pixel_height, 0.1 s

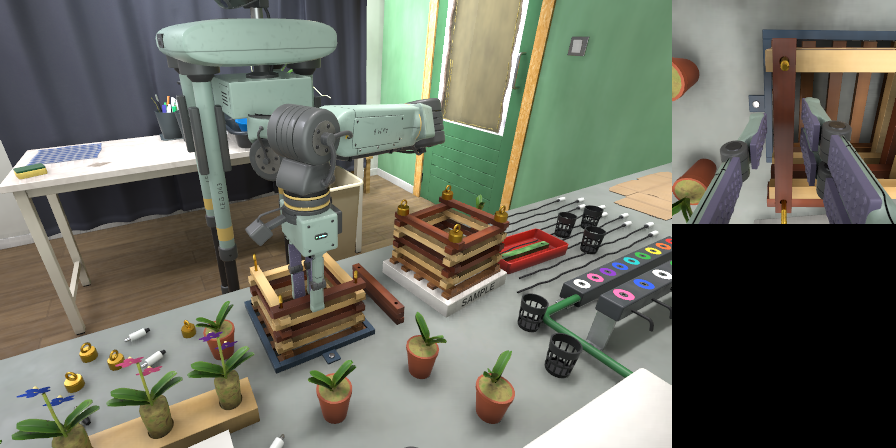R -43 359 463, -1 100 0, -47 0 88, 28. Base. Camera 471, -1 46 89, 100 1 0

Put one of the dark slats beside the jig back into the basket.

R310279136 B500500500
